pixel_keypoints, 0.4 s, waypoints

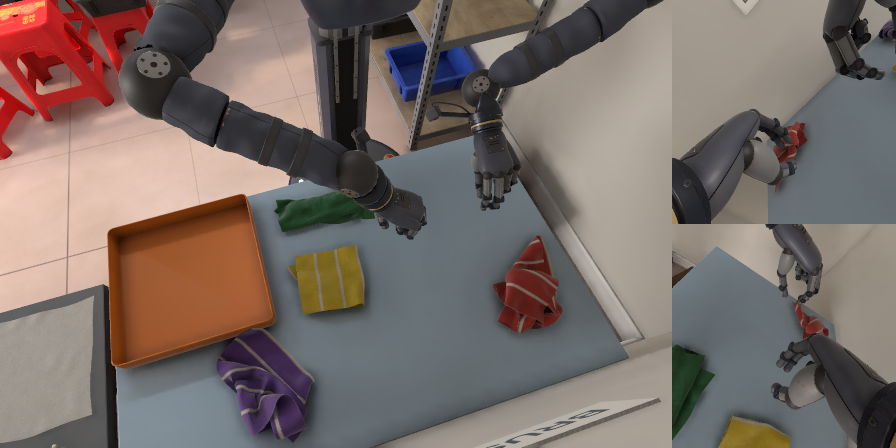R 122 1 795, -6 47 88, 100 0 7, 25, tips 15 27 124, 24 67 125, 6 67 125, -10 40 66, -21 39 60. L 312 -54 817, 15 77 62, -8 -62 78, 25, tips 15 -26 124, 24 -67 126, 6 -67 126, -10 -40 66, -21 -39 60. Base. Camera 847, -3 -45 -89

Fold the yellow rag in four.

R567459497539506497571505498t500490500i500510500m500510500r500500500l500500500 L647388500636448511645477495t500510500i500490500m500490500r500500500l500500500 B500500500
